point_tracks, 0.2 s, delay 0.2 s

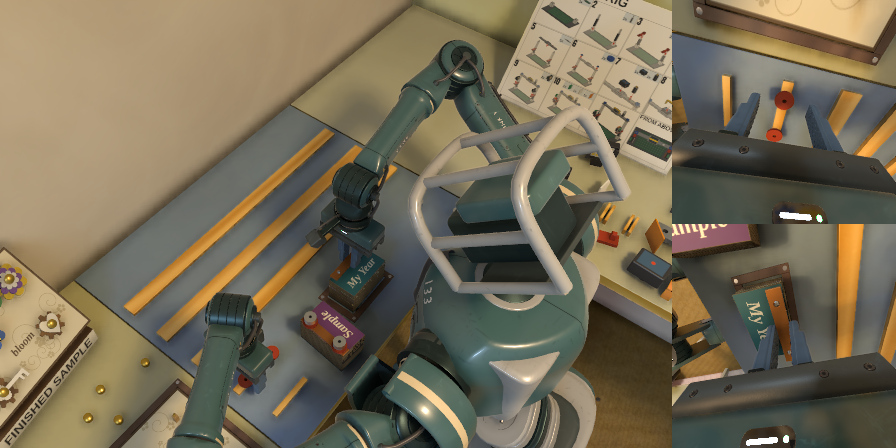R 27 64 1183, -2 61 79, -80 -49 35, 16. L -160 261 1079, -3 61 79, -80 -49 35, 61. Base. Camera 1055, 3 -61 -79
0: (351.8, 217.7, 1.088)
1: (356.5, 261.2, 1.177)
2: (341.4, 251.7, 1.190)
10: (236.3, 341.3, 0.984)
11: (226.1, 359.8, 1.093)
12: (260.7, 386.7, 1.064)
base: (0.000, 0.000, 0.000)

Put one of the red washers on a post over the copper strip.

0: (351.8, 220.9, 1.094)
1: (355.7, 263.5, 1.184)
2: (342.3, 255.0, 1.195)
10: (237.6, 345.4, 1.000)
11: (231.8, 366.7, 1.106)
12: (256.9, 386.3, 1.085)
